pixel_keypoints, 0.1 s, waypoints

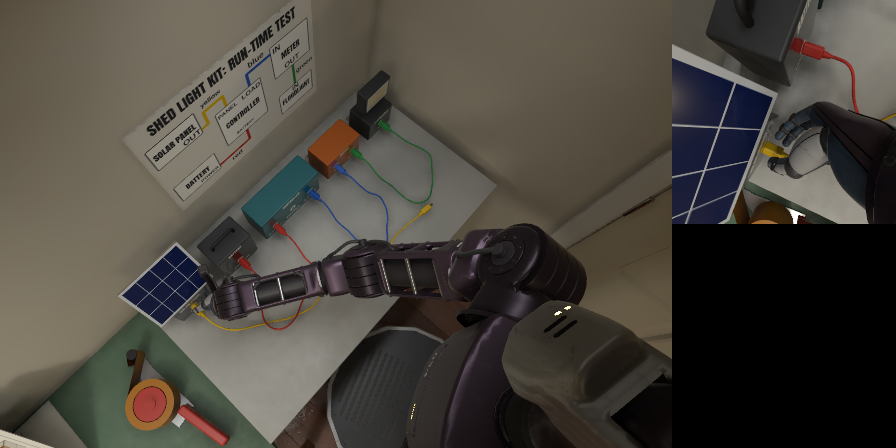R -296 184 1018, -81 39 45, 42 -16 89, 22, tips 12 22 104, 20 57 105, 5 57 105, -9 34 56, -18 33 50. Base. Camera 1075, 0 -33 -94

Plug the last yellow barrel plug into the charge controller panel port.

R415593490368624487381609493t500498500i500502500m500502500r500500500l500500500 B500500500
